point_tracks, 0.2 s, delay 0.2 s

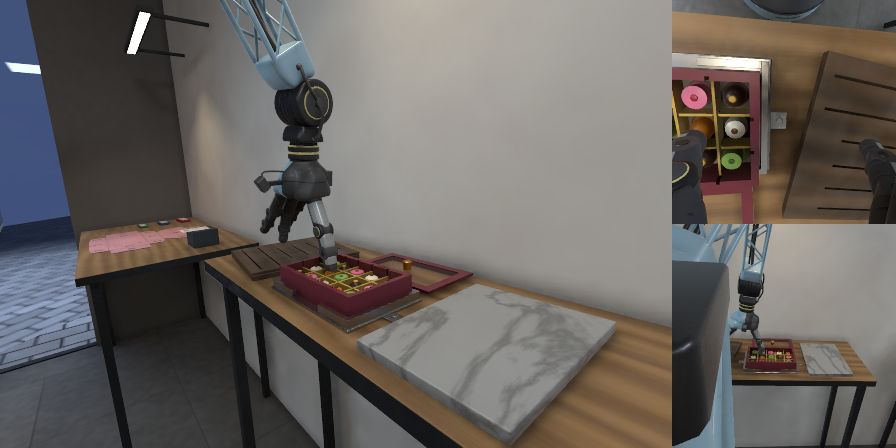R -66 45 687, -2 96 28, -60 -24 76, 152, tips 0 -93 176, 30 123 159, 0 91 178, -30 125 156. Camera 232, -6 -98 -18
0: (302.8, 187.5, 0.653)
1: (327.2, 258.2, 0.621)
2: (283.1, 233.7, 0.753)
3: (0.000, -0.093, 0.176)
4: (0.030, 0.123, 0.159)
5: (0.000, 0.091, 0.178)
6: (-0.030, 0.125, 0.156)

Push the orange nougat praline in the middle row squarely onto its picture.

0: (301.9, 187.2, 0.651)
1: (325.9, 258.1, 0.620)
2: (282.2, 233.3, 0.751)
4: (0.030, 0.125, 0.157)
5: (0.000, 0.090, 0.178)
